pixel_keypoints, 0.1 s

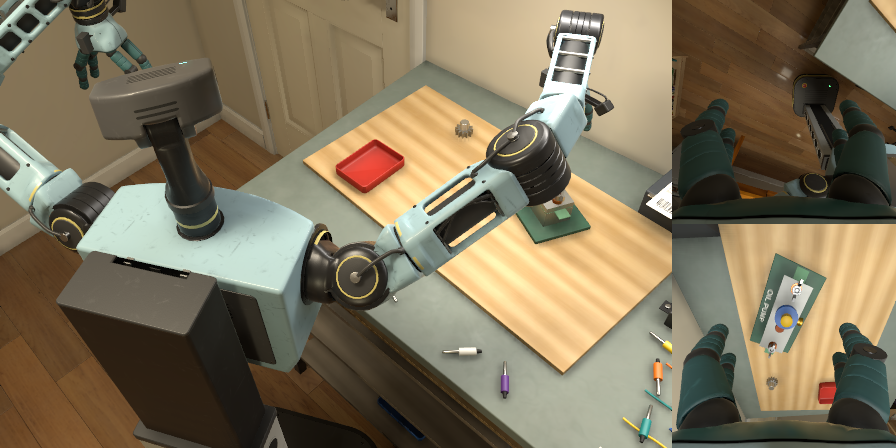R 413 -165 1214, 9 66 75, -79 51 -35, 112, tips 19 -66 131, 19 66 131, -19 66 131, -19 -66 131. L -405 -266 1204, 9 66 74, 95 17 -27, 112, tips 19 66 131, 19 -66 131, -19 -66 131, -19 66 131. Base. Camera 1033, -9 -66 -75

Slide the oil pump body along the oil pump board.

R728292503738348501695391505t500509500i500491500m500491500r500509500 L260200500314292500254280500 B500500500
